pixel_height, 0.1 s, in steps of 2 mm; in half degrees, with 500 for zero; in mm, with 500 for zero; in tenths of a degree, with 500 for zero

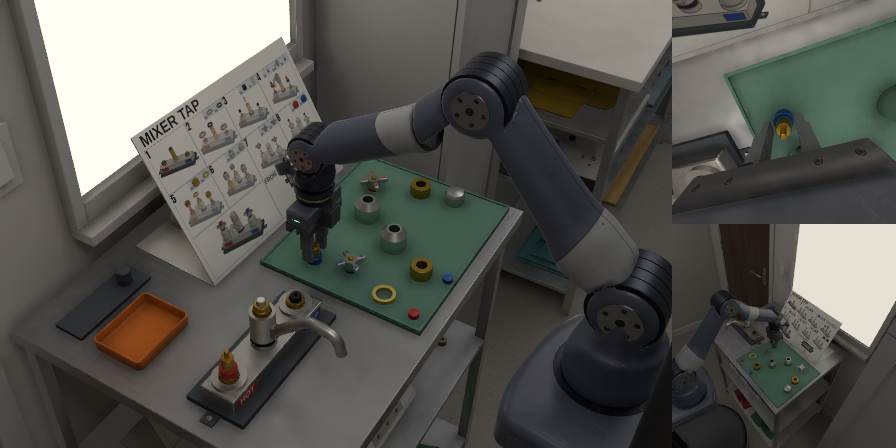R -30 1031 1124, 0 100 0, 52 0 85, 33. Base. Camera 1917, 1 65 76, 100 -1 0

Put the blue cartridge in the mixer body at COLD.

R313248443500500500467 B500500500
